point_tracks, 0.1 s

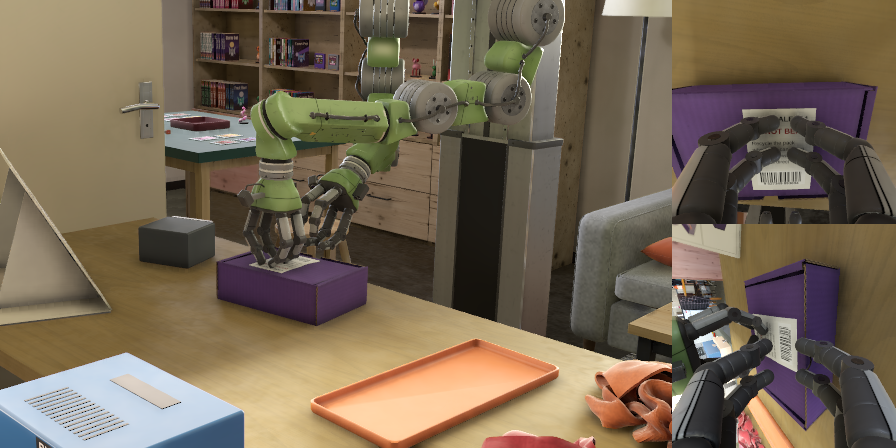R -45 21 1657, -49 75 -43, 38 63 67, 22, tips 19 -19 147, 18 19 147, -18 20 146, -18 -19 147. L -111 62 1585, -4 97 24, -78 -18 60, 10, tips 18 13 143, 18 -12 143, -18 -11 143, -18 11 143. Base. Camera 1283, 2 -97 -24
0: (342.2, 187.2, 1.709)
1: (306.4, 227.3, 1.643)
2: (315.3, 241.4, 1.671)
3: (0.019, -0.019, 0.147)
4: (0.018, 0.019, 0.147)
5: (-0.018, 0.020, 0.146)
6: (-0.018, -0.019, 0.147)
10: (274.7, 192.3, 1.557)
11: (267.0, 256.1, 1.594)
12: (279.3, 259.4, 1.576)
13: (0.018, 0.013, 0.143)
14: (0.018, -0.012, 0.143)
15: (-0.018, -0.011, 0.143)
16: (-0.018, 0.011, 0.143)
base: (0.000, 0.000, 0.000)

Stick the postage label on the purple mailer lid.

0: (342.9, 185.0, 1.725)
1: (307.4, 224.2, 1.658)
2: (316.1, 238.3, 1.686)
10: (275.7, 200.0, 1.559)
11: (266.4, 262.9, 1.601)
12: (283.8, 267.5, 1.576)
13: (0.019, 0.019, 0.146)
14: (0.018, -0.018, 0.146)
15: (-0.018, -0.018, 0.146)
16: (-0.018, 0.019, 0.146)
